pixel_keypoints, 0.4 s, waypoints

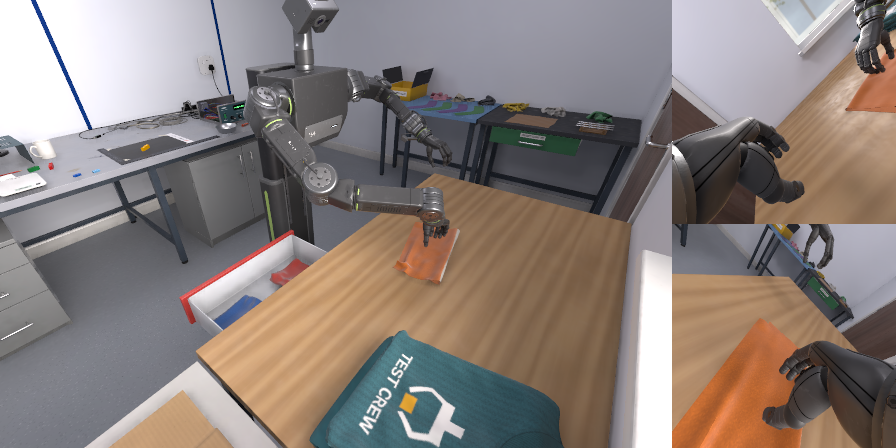R 295 46 999, 3 84 54, 56 -46 69, 45, tips 12 10 104, 18 68 105, 3 68 105, -11 69 102, -23 70 92. L 408 -237 1256, 27 93 26, -59 -5 81, 40, tips 12 -13 104, 18 -66 105, 3 -65 105, -11 -66 102, -23 -67 92. Base. Camera 1412, -3 -84 -54

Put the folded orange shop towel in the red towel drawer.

R596485520586542516594524521t500501500i500500500m500500500r500499500l500500500 L595364500596410496607408504t500500500i500500500m500500500r500500500l500500500
